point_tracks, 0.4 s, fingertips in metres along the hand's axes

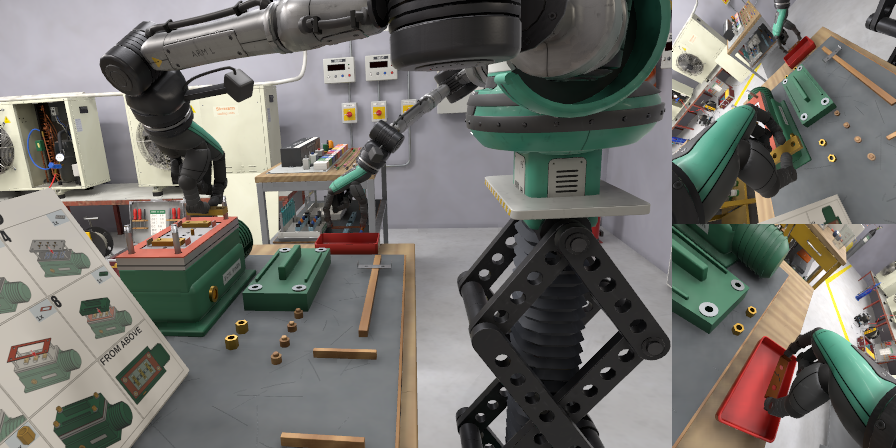R 24 -6 1142, 7 96 27, -99 2 17, 44, tips 15 7 125, 15 87 125, 6 45 62, -10 43 56, -22 42 51. L -177 -15 651, -1 96 28, -15 27 -95, 6, tips 18 -32 107, 19 -60 109, 7 -45 62, -10 -42 56, -22 -41 51. Base. Camera 374, -6 -96 -27
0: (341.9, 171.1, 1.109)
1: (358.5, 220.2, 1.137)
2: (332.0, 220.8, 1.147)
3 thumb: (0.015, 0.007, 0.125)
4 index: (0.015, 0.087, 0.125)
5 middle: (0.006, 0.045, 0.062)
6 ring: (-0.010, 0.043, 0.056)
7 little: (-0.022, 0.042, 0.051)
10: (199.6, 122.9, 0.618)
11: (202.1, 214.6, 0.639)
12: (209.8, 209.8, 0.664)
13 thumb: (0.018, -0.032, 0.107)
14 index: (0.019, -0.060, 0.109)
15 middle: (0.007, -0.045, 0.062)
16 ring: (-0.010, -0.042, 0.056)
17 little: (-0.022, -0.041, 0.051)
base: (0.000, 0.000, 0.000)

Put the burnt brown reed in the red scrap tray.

0: (341.9, 177.2, 1.113)
1: (355.2, 226.1, 1.142)
2: (335.1, 226.6, 1.150)
3 thumb: (0.015, 0.015, 0.125)
4 index: (0.016, 0.079, 0.125)
6 ring: (-0.010, 0.042, 0.056)
7 little: (-0.021, 0.041, 0.052)
10: (199.6, 122.8, 0.618)
11: (202.9, 213.9, 0.642)
12: (208.9, 210.2, 0.661)
13 thumb: (0.019, -0.041, 0.102)
14 index: (0.020, -0.049, 0.103)
16 ring: (-0.010, -0.042, 0.057)
17 little: (-0.021, -0.041, 0.051)
